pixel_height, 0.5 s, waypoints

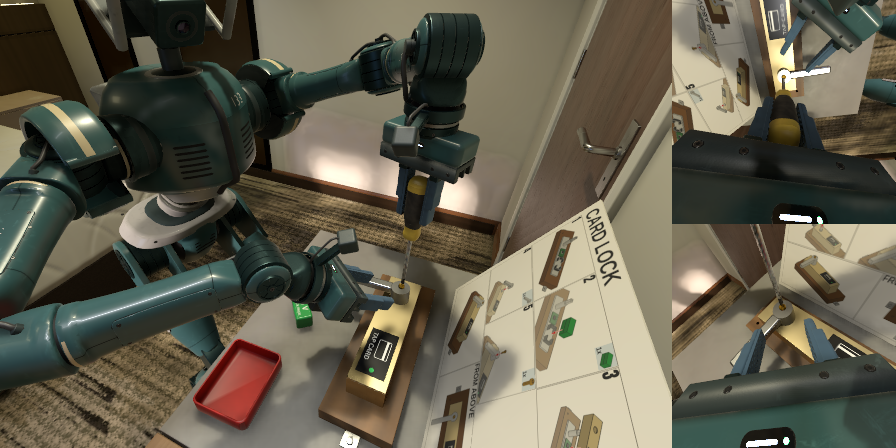R 67 411 376, 75 56 37, 43 1 -90, 52. L 116 268 397, -1 100 0, -71 0 71, 29. Base. Camera 524, 1 59 80, 100 -1 0

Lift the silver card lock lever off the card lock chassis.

R374288113 L413208256500608500471 B500500500
